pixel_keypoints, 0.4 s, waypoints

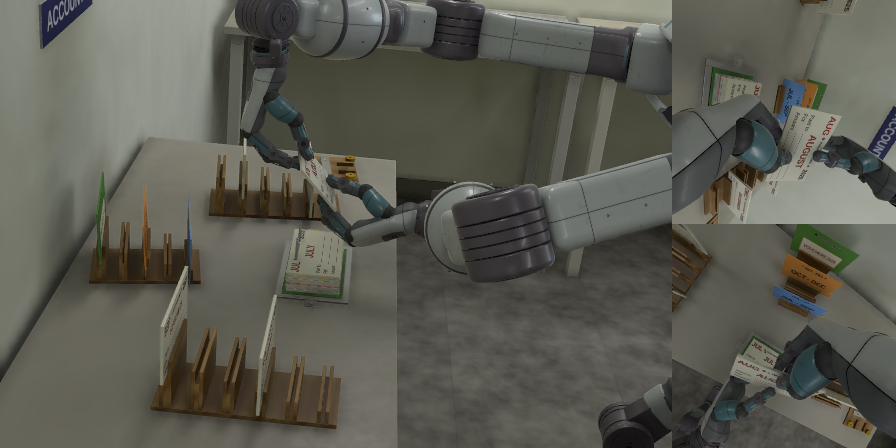R -64 -118 1853, 64 71 30, -77 57 30, 0, tips 21 47 152, 35 64 154, 12 67 154. L -10 -64 1877, -69 -64 35, 67 -74 -4, 0, tips 21 -48 153, 28 -68 154, 6 -66 154. Base. Camera 907, 8 -90 -42

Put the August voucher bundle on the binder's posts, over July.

R416318499466388498456401499t500499500i500502500m500502500 L541512501498441501491453501t505464483i502522490m501511494 B500500500
